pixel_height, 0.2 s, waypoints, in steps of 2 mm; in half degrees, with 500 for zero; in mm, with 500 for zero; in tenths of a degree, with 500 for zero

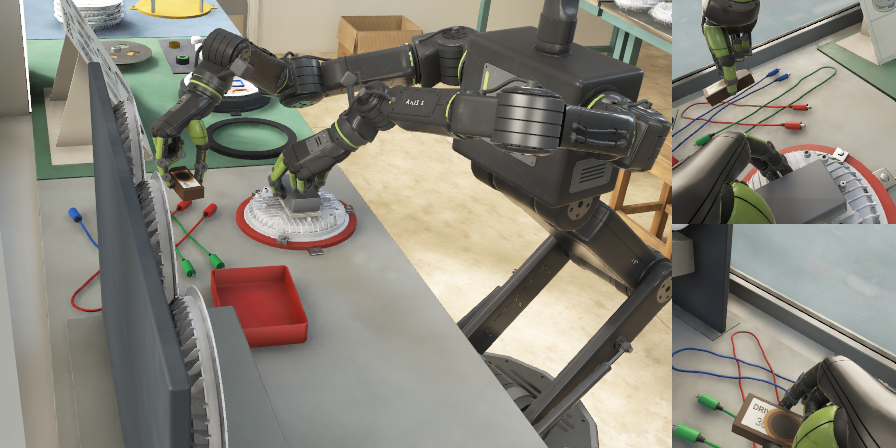R -198 644 1294, 16 94 -29, -87 -1 -49, 18, tips 15 24 124, 16 69 125, 7 45 63, -10 43 56, -22 41 51. L -10 692 1384, -10 95 31, 95 0 31, 45, tips 16 -17 124, 24 -77 125, 6 -77 125, -10 -42 56, -22 -42 51. Base. Camera 1556, 4 48 88, 100 -8 0

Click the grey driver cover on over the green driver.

R183177456500500500485t502517496i501484496m500500500r500500500l501499500 L298186433500500500504t500503500i500497500m499497500r500500500l500500500 B500500500
